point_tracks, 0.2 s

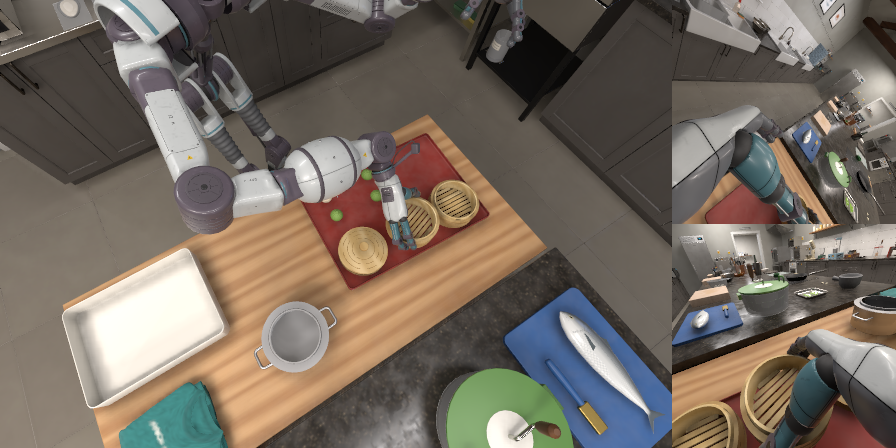R 229 -11 985, 59 38 71, -19 92 -34, 119, tips 23 -26 145, 30 140 148, 5 140 149. L 381 -487 814, -28 96 -5, -94 -29 -20, 119, tips 21 14 152, 30 -130 154, 6 -130 154. Base. Camera 996, 0 -38 -92
0: (393.7, 201.7, 0.900)
1: (415.0, 198.1, 1.009)
2: (409.9, 241.2, 0.961)
3: (0.023, -0.026, 0.145)
4: (0.030, 0.140, 0.148)
5: (0.005, 0.140, 0.149)
10: (503.3, -21.2, 0.820)
11: (466.5, 12.1, 0.800)
12: (514.4, 35.2, 0.828)
13: (0.021, 0.014, 0.152)
14: (0.030, -0.130, 0.154)
15: (0.006, -0.130, 0.154)
base: (0.000, 0.000, 0.000)

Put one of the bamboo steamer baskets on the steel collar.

0: (389.7, 199.9, 0.848)
1: (412.5, 196.2, 0.957)
2: (407.0, 241.6, 0.910)
3: (0.022, -0.007, 0.150)
4: (0.029, 0.125, 0.153)
5: (0.006, 0.131, 0.151)
10: (502.8, -20.9, 0.821)
11: (466.0, 12.4, 0.800)
12: (513.9, 35.5, 0.828)
13: (0.021, 0.013, 0.152)
